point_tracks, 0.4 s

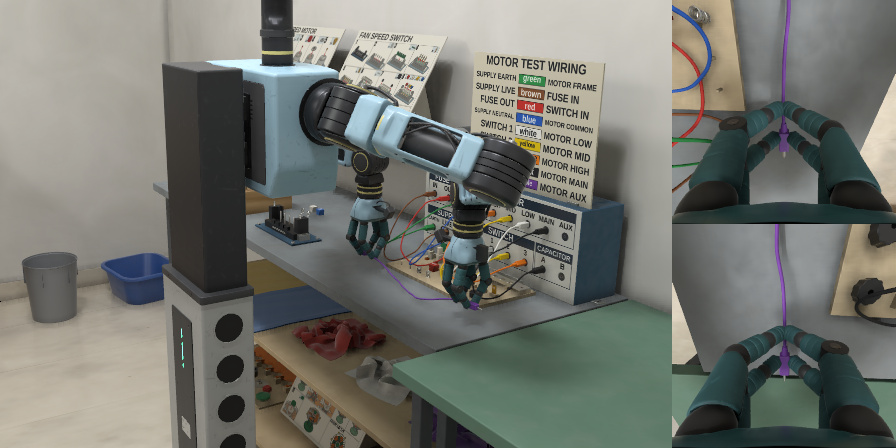R 260 150 1629, -1 96 27, 82 -15 55, 0, tips 18 -4 131, 19 6 132, -19 11 131, -19 -10 131. L 78 64 1924, -1 96 27, -84 14 -52, 0, tips 19 4 131, 19 -6 132, -19 -11 131, -19 11 131. Base. Camera 1437, 1 -96 -27
0: (466.2, 240.5, 1.596)
1: (459.6, 298.2, 1.623)
2: (466.9, 296.2, 1.634)
3: (0.018, -0.004, 0.131)
4: (0.019, 0.006, 0.132)
5: (-0.019, 0.011, 0.131)
6: (-0.019, -0.010, 0.131)
10: (368.5, 201.2, 1.891)
11: (364.2, 250.5, 1.919)
12: (371.1, 249.2, 1.929)
13: (0.019, 0.004, 0.131)
14: (0.019, -0.006, 0.132)
15: (-0.019, -0.011, 0.131)
16: (-0.019, 0.011, 0.131)
base: (0.000, 0.000, 0.000)

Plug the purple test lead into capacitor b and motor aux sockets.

0: (465.9, 231.8, 1.594)
1: (459.3, 289.7, 1.621)
2: (466.5, 287.8, 1.632)
3: (0.018, 0.024, 0.112)
4: (0.019, -0.034, 0.100)
5: (-0.019, -0.026, 0.104)
6: (-0.019, 0.027, 0.104)
10: (369.2, 194.4, 1.884)
11: (364.8, 244.0, 1.912)
12: (371.7, 242.7, 1.922)
13: (0.019, -0.024, 0.113)
14: (0.019, 0.034, 0.101)
15: (-0.019, 0.026, 0.105)
16: (-0.019, -0.025, 0.105)
